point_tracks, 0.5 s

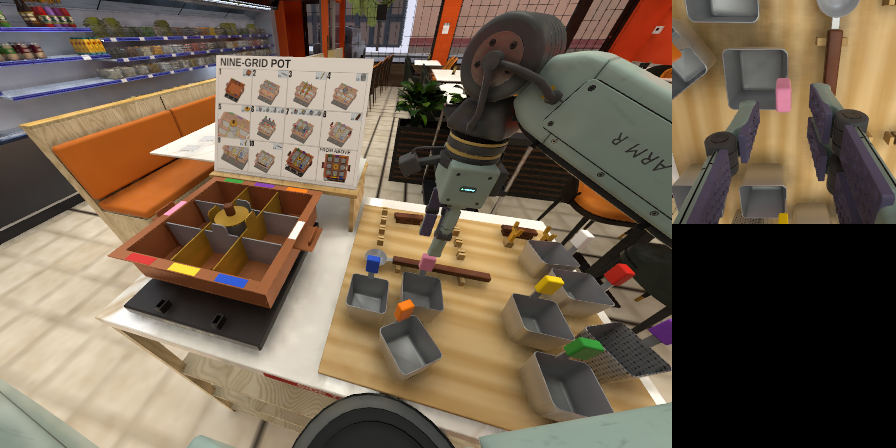R 170 23 382, -1 75 66, 25 -63 73, 36. Base. Camera 1343, 0 -76 -65
0: (461.3, 172.8, 0.303)
1: (435.9, 248.0, 0.361)
2: (433.4, 225.7, 0.402)
base: (0.000, 0.000, 0.000)

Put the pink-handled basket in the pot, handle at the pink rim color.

0: (460.5, 180.3, 0.309)
1: (436.2, 253.2, 0.367)
2: (433.7, 230.7, 0.408)
